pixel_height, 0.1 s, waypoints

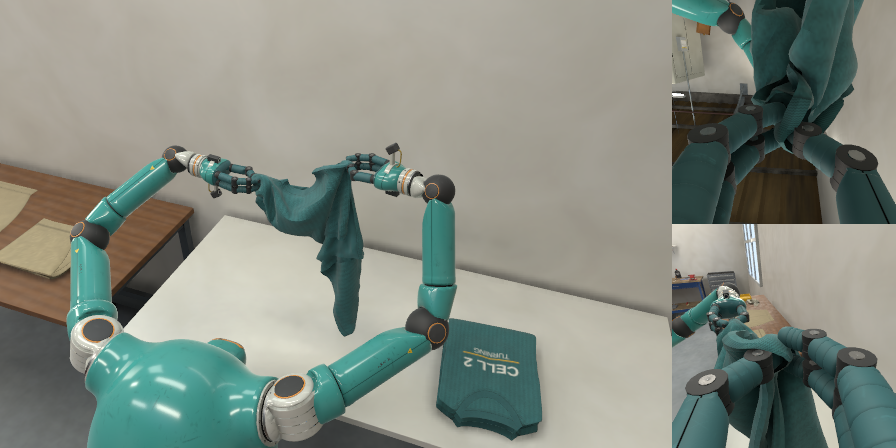R 48 645 1107, -79 9 61, 61 -2 79, 0, tips 0 -6 145, 12 4 147, -12 4 147. L -191 721 1143, 93 6 -36, 36 0 93, 0, tips 0 5 147, 12 -6 147, -12 -5 148. Base. Camera 1319, 1 60 80, 100 -2 0

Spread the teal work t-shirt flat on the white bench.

R348168663500499500500t500528482i500478487m500477487 L250170630499500498500t500481490i500514493m500516493 B500500500
